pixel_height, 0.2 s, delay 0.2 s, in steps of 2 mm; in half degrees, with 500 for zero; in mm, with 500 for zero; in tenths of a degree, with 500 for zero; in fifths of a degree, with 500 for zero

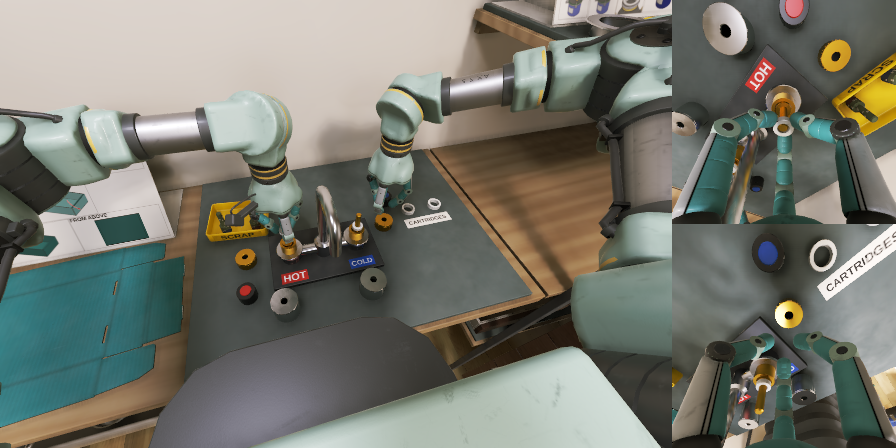R 113 455 435, -1 100 -1, 56 0 -83, 26, tips 0 -21 147, 18 10 147, -19 11 146. L -108 432 337, 0 100 0, -99 0 10, 18, tips 0 16 144, 15 -8 145, -15 -8 146. Base. Head -14 51. Camera 1447, 0 78 63, 100 0 0

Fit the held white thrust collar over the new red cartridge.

R382202496500500500499t500499500i501501499m500500500 L284231501500500500485t501489495i487508493m511508494 B500500500 E501500
